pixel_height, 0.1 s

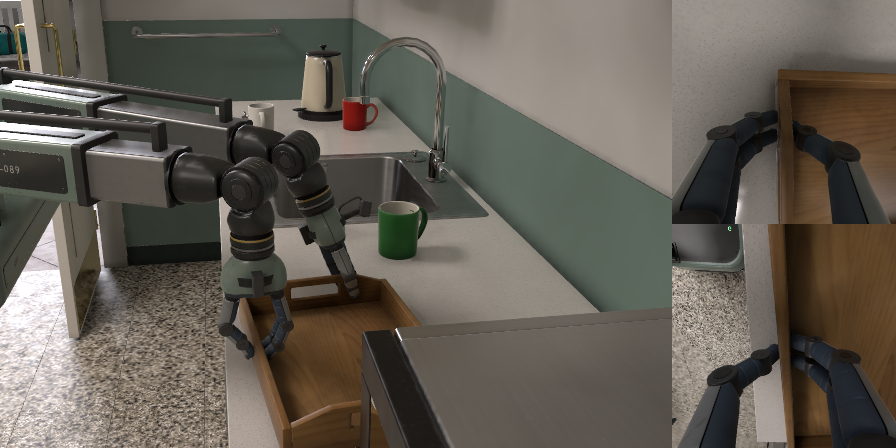R -110 547 918, 0 100 0, 97 0 25, 6, tips 0 -11 145, 12 12 146, -12 12 146. L 29 544 1106, 37 93 -4, 20 -12 -97, 6, tips 0 10 145, 12 -13 147, -12 -13 146. Camera 582, 0 36 93, 100 -1 0

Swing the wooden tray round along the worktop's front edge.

R250345035500510501494t500515493i500488495m500488495 L355289038500510493494t500486493i500514494m500511496
